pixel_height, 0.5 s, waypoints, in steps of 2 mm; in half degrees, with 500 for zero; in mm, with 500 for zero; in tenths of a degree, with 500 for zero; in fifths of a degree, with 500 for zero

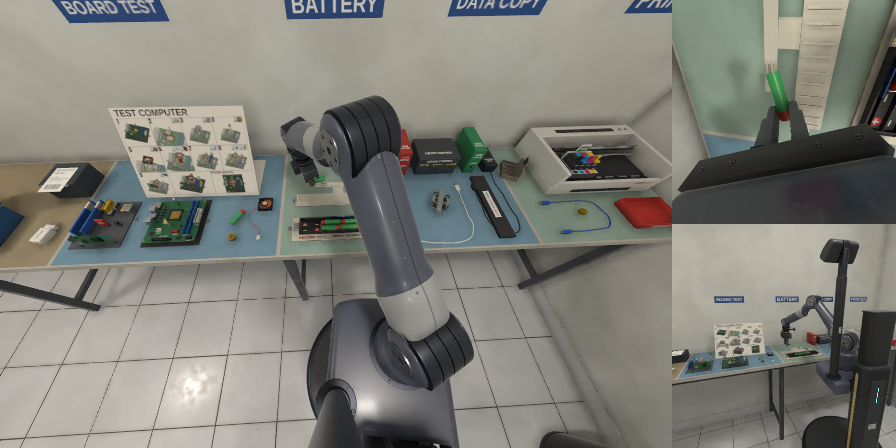R -89 609 564, 7 98 17, 38 13 -91, 17. Base. Head 5 58. Camera 1479, 0 85 53, 100 0 0

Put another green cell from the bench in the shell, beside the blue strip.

R304207431497531505495 B500500500
